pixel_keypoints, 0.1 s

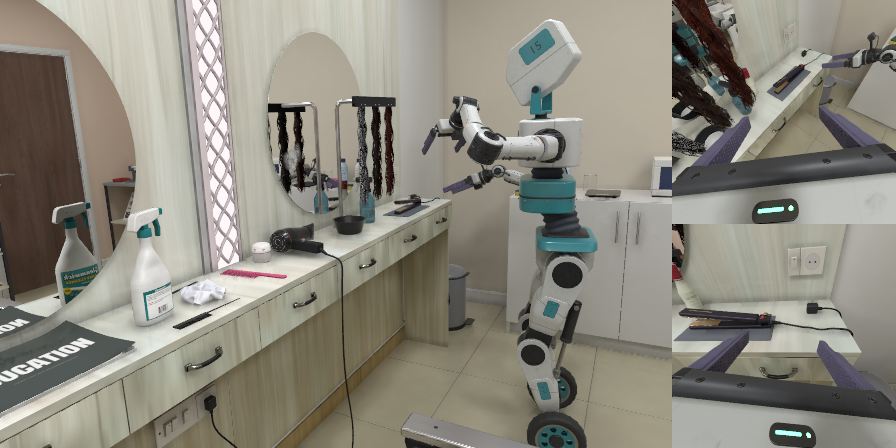R 583 -170 2513, -81 33 49, 51 -1 86, 128. L 413 -292 1935, -16 45 88, 97 -9 23, 128. Base. Camera 1332, -5 -98 -21

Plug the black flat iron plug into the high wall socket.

R633433515607448518617444516 L614360500 B500500500
